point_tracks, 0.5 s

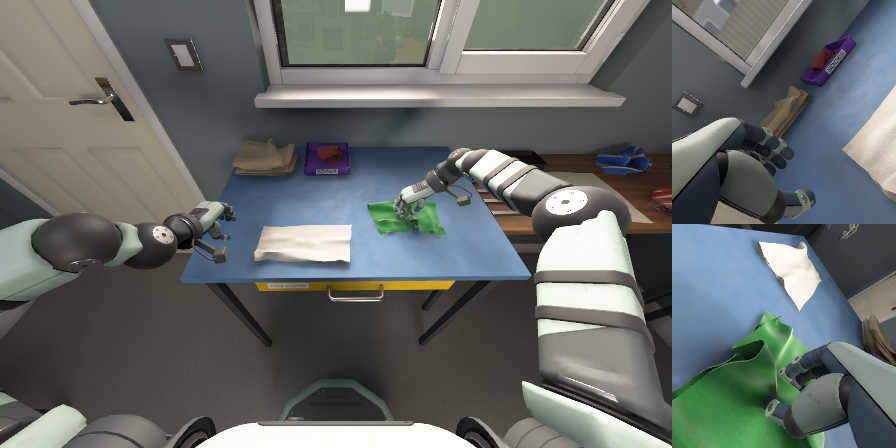R 218 -28 684, 0 66 75, -100 0 0, 7, tips 14 33 101, 18 51 103, 3 54 103, -10 54 102. L -255 8 531, 3 37 93, -6 93 -37, 34, tips 12 -16 104, 17 -63 105, 4 -63 105, -11 -63 102. Base. Head 0 49. Camera 1327, 0 -66 -75
0: (417.1, 182.6, 0.593)
1: (410.7, 213.7, 0.684)
2: (401.8, 213.7, 0.684)
3: (0.014, 0.033, 0.101)
4: (0.018, 0.051, 0.103)
5: (0.003, 0.054, 0.103)
6: (-0.010, 0.054, 0.102)
10: (196.8, 203.4, 0.419)
11: (224.8, 237.0, 0.521)
12: (230.1, 215.8, 0.541)
13: (0.012, -0.016, 0.104)
14: (0.017, -0.063, 0.105)
15: (0.004, -0.063, 0.105)
16: (-0.011, -0.063, 0.102)
base: (0.000, 0.000, 0.000)
head: (0.001, 0.849)

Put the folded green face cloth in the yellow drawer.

0: (416.8, 183.5, 0.597)
1: (409.5, 214.5, 0.687)
2: (402.9, 214.5, 0.687)
3: (0.014, 0.040, 0.100)
4: (0.018, 0.043, 0.102)
5: (0.003, 0.049, 0.103)
6: (-0.010, 0.048, 0.102)
10: (197.0, 203.3, 0.420)
11: (224.9, 236.9, 0.521)
12: (230.3, 215.7, 0.541)
13: (0.013, -0.016, 0.104)
15: (0.004, -0.062, 0.105)
